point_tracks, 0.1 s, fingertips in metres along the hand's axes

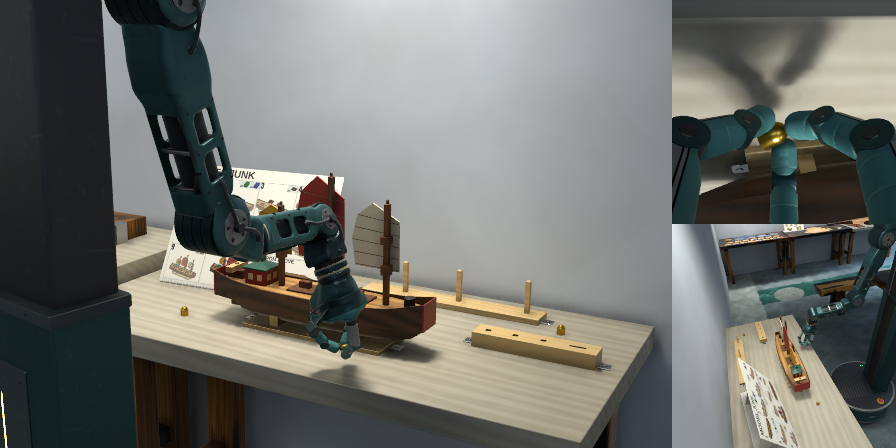R 8 222 1591, 4 81 59, -53 -48 70, 12, tips 0 -16 152, 9 5 149, -15 9 152. Base. Camera 1377, 0 -97 -24
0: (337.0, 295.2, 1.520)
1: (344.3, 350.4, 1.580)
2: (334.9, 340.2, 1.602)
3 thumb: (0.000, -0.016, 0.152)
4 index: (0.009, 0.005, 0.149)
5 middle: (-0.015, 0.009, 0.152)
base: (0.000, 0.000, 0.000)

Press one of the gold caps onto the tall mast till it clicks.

0: (334.1, 297.3, 1.516)
1: (339.4, 347.9, 1.586)
2: (335.0, 340.5, 1.601)
3 thumb: (0.000, -0.010, 0.150)
4 index: (0.008, 0.005, 0.149)
5 middle: (-0.007, 0.004, 0.149)
